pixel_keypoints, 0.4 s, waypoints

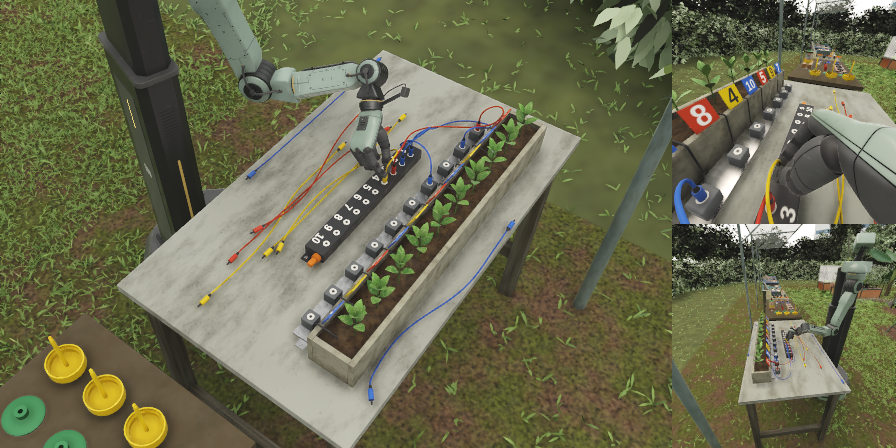R 131 -147 1918, 41 78 47, -60 62 -51, 0, tips 20 46 148, 22 66 149, 8 52 79, -13 49 71. Base. Camera 2270, 0 -63 -77

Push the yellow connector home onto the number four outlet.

R530369507548421507544428507t501512496i502489496m500501497r500503496 B500500500
